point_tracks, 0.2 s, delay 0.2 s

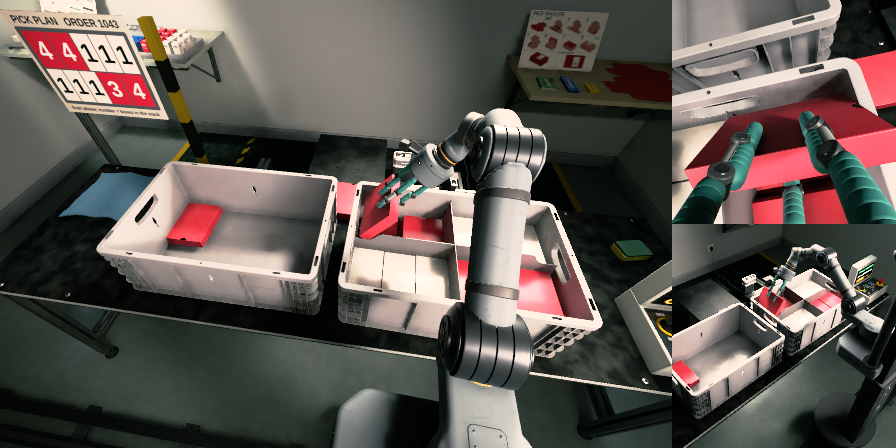R 148 -70 891, -57 46 68, -25 -89 39, 45. Base. Head 10 49. Camera 872, 0 -66 -75
0: (416.3, 176.0, 0.810)
1: (389.1, 208.9, 0.879)
2: (382.1, 189.8, 0.904)
base: (0.000, 0.000, 0.000)
head: (0.175, 0.848)

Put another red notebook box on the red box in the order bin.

0: (416.2, 145.2, 0.742)
1: (384.7, 178.6, 0.817)
2: (380.7, 168.0, 0.830)
